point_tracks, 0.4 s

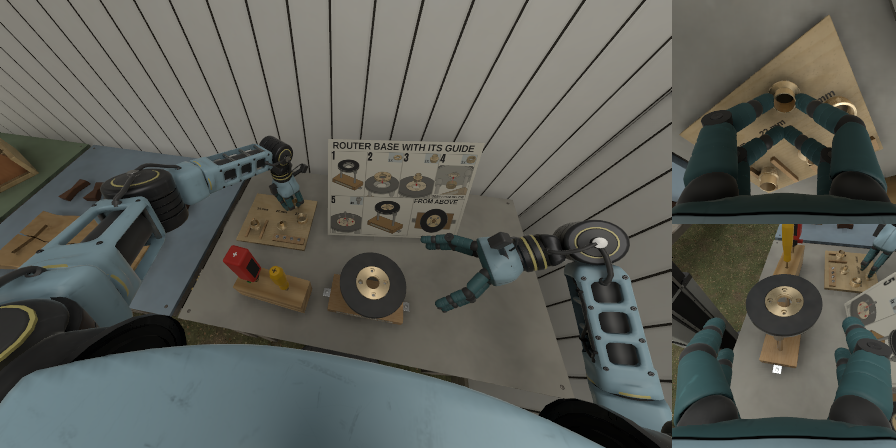R 203 95 450, -82 31 48, 0 -84 54, 112, tips 19 -66 131, 19 66 131, -19 66 131, -19 -66 131. L -158 -69 774, 0 55 84, 70 60 -39, 16, tips 19 17 130, 19 -16 131, -19 -6 127, -19 6 127. Base. Head 10 57. Camera 652, 0 -54 -84
0: (507.0, 256.4, 0.392)
1: (444.5, 304.5, 0.414)
2: (428.6, 241.4, 0.486)
3: (0.019, -0.066, 0.131)
4: (0.019, 0.066, 0.131)
5: (-0.019, 0.066, 0.131)
6: (-0.019, -0.066, 0.131)
10: (282.5, 178.4, 0.674)
11: (292.7, 206.1, 0.767)
12: (286.2, 200.2, 0.781)
13: (0.019, 0.017, 0.130)
14: (0.019, -0.016, 0.131)
15: (-0.019, -0.006, 0.127)
16: (-0.019, 0.006, 0.127)
base: (0.000, 0.000, 0.000)
head: (0.176, 0.996)

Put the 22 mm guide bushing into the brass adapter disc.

0: (507.0, 256.4, 0.392)
1: (444.4, 304.5, 0.414)
2: (428.5, 241.4, 0.486)
10: (280.4, 171.6, 0.650)
11: (289.8, 199.8, 0.747)
12: (285.8, 196.2, 0.755)
13: (0.019, 0.005, 0.126)
14: (0.019, 0.004, 0.123)
15: (-0.019, 0.004, 0.123)
16: (-0.019, -0.004, 0.123)
head: (0.174, 0.995)
